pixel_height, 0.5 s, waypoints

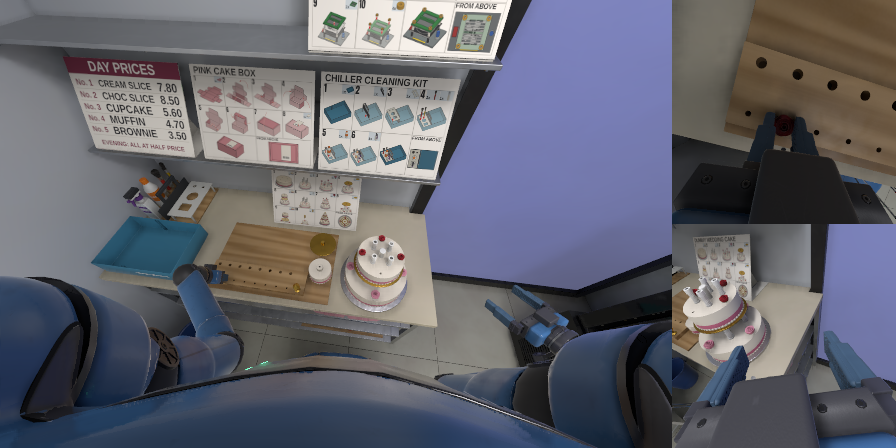R 483 649 197, -36 41 84, 92 0 40, 94. L -478 894 357, 1 94 34, 100 0 -4, 23. Base. Camera 940, 0 82 58, 100 0 0

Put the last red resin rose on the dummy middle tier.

R503297291 L218273087500500500477 B500500500
